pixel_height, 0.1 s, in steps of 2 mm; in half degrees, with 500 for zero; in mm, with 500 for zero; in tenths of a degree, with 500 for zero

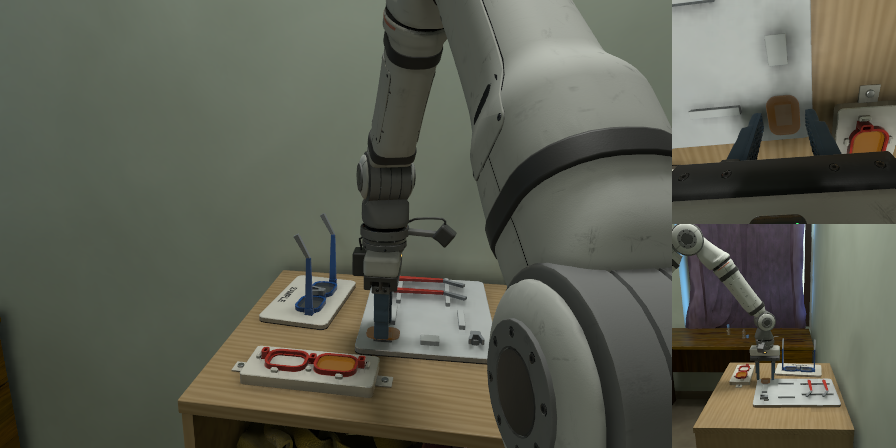R 70 372 766, 0 100 0, -17 0 -98, 46. Base. Camera 1310, 0 27 96, 100 0 0

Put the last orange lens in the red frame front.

R383325466500500500500 B500500500
